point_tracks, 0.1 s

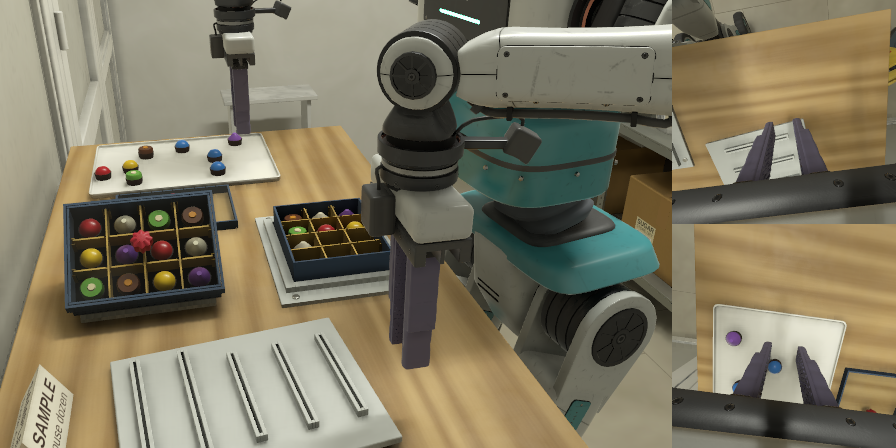R -171 -183 1263, 1 90 44, 23 43 -88, 37. L 68 110 649, 0 90 44, 22 43 -87, 28. Base. Camera 475, 0 -90 -45
0: (236.5, 55.7, 1.211)
1: (239.2, 117.5, 1.288)
2: (242.7, 127.0, 1.238)
10: (414.7, 225.8, 0.596)
11: (416.5, 356.4, 0.628)
12: (400.3, 326.5, 0.670)
base: (0.000, 0.000, 0.000)

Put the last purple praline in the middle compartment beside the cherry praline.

0: (230.8, 52.0, 1.257)
1: (233.6, 111.5, 1.335)
2: (236.8, 120.7, 1.285)
10: (414.9, 225.8, 0.596)
11: (416.5, 356.5, 0.628)
12: (400.3, 326.6, 0.670)
